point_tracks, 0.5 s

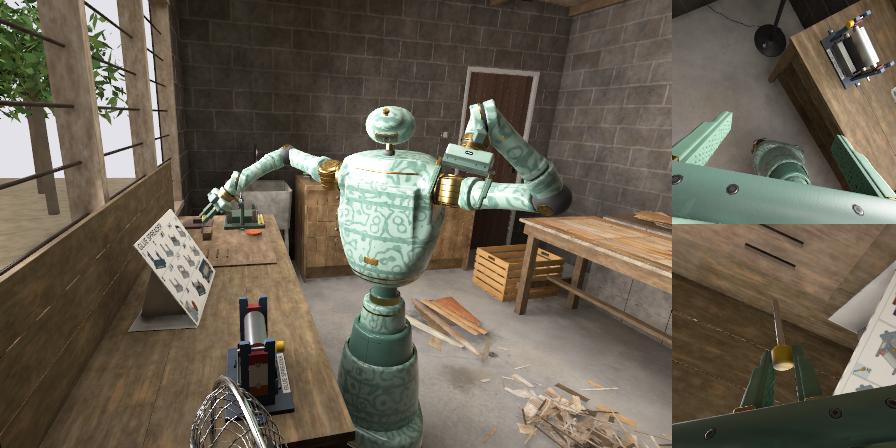R -543 -26 1542, -71 69 11, 54 65 -54, 20. L 293 -68 925, -36 93 -2, -85 -32 42, 110. Base. Camera 616, 4 -96 -27
0: (222.9, 196.2, 1.529)
1: (201.5, 213.5, 1.553)
2: (204.9, 219.7, 1.532)
10: (470.8, 150.2, 0.927)
11: (428.5, 188.0, 0.953)
12: (480.2, 203.2, 0.898)
base: (0.000, 0.000, 0.000)

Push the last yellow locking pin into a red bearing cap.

0: (229.4, 203.1, 1.430)
1: (205.2, 222.8, 1.435)
2: (208.4, 226.6, 1.431)
10: (470.8, 150.2, 0.927)
11: (428.5, 187.9, 0.953)
12: (480.2, 203.2, 0.898)
